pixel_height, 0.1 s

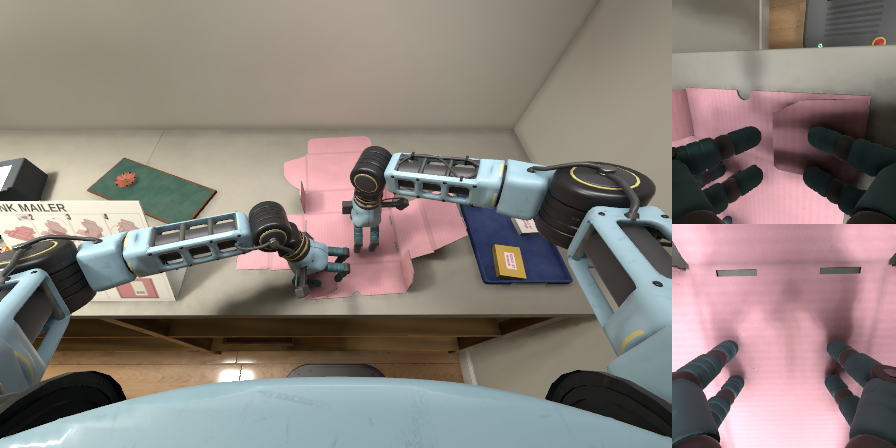R 67 588 346, 0 100 0, 6 0 -100, 78, tips 19 -49 131, 19 46 130, -19 48 131, -19 -47 131. L -11 589 227, 46 88 -7, -89 46 -5, 34, tips 19 25 110, 19 -25 110, -19 -25 109, -19 24 109. Base. Head 0 58. Camera 604, 0 85 53, 100 0 0

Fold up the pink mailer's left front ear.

R361233007500501500501t500501500i500502500m500500500r500500500 L330275014500500500501t500500500i500500500m500500500r500502501 B500500500
